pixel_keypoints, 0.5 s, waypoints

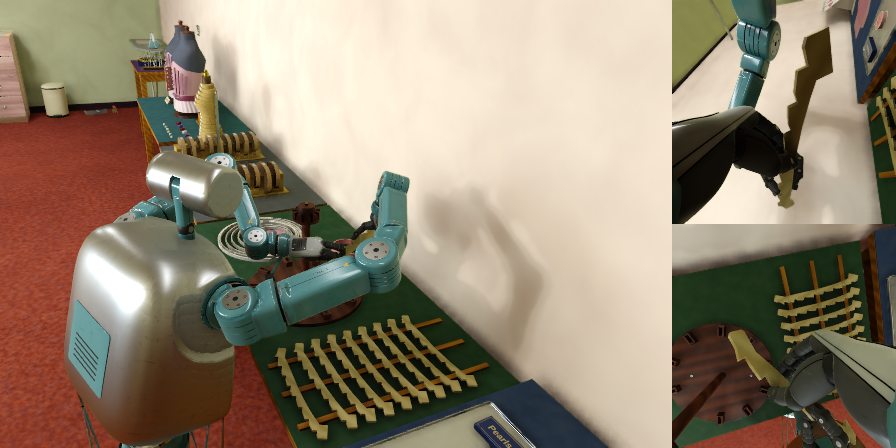R 62 55 1432, -71 32 62, 45 89 6, 19, tips 15 28 124, 21 62 125, 5 63 126. L 7 90 1374, 78 28 56, -62 28 73, 3, tips 15 -37 125, 21 -55 126, 4 -56 126. Base. Camera 950, 4 -90 -44

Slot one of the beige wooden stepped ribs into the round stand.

R554508499518516499525539499t500499500i500501500m500501500 L465532500500549498503547502t500496498i500501499m500501499 B500500500
